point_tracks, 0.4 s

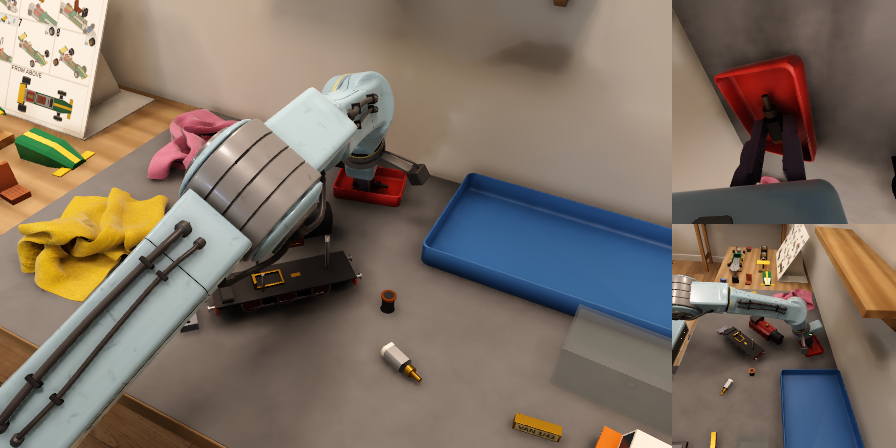R 48 -64 964, 10 49 87, -27 85 -45, 19. Base. Camera 563, 2 -79 -62
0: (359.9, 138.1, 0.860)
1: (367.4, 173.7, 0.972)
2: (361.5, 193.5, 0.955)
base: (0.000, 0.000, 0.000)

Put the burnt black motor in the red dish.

0: (359.8, 138.3, 0.860)
1: (368.2, 171.3, 0.975)
2: (360.7, 196.2, 0.953)
